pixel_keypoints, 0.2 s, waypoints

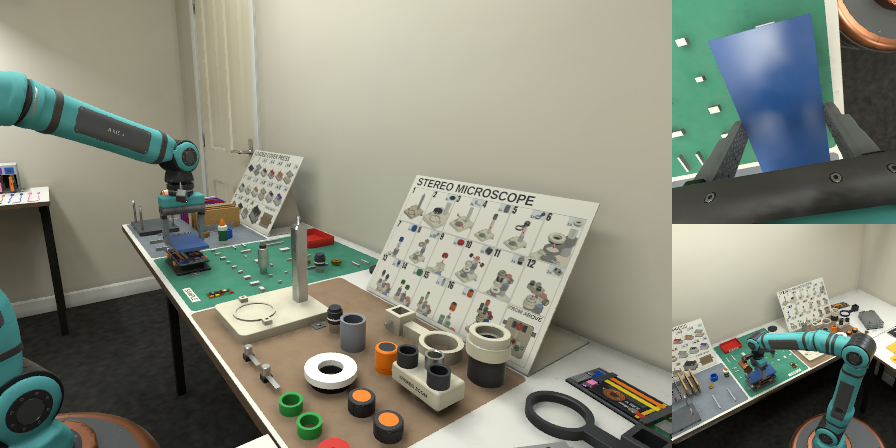R -414 39 1166, -1 97 24, -83 13 -54, 79. Base. Camera 1182, 0 -97 -24

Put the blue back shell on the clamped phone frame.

R345461502366522500332529504 B500500500
